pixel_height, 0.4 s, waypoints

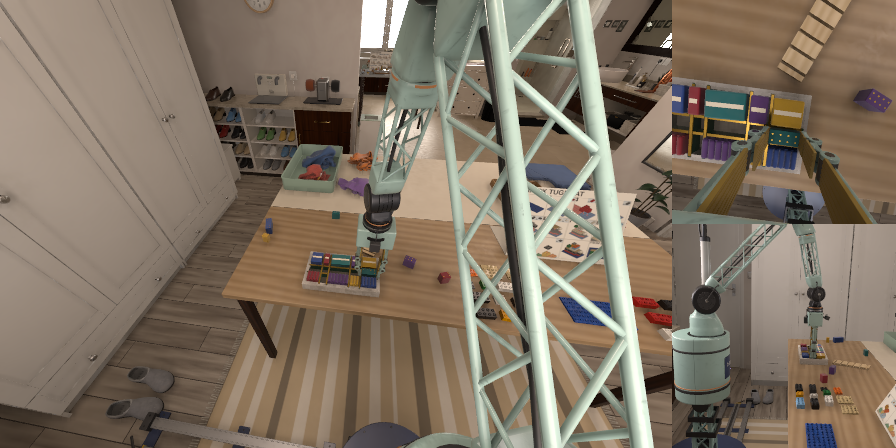R 127 717 527, 0 100 0, 99 0 -13, 57. Base. Camera 783, 0 67 74, 100 0 0

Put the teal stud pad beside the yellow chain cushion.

R368269065500500500515 B500500500
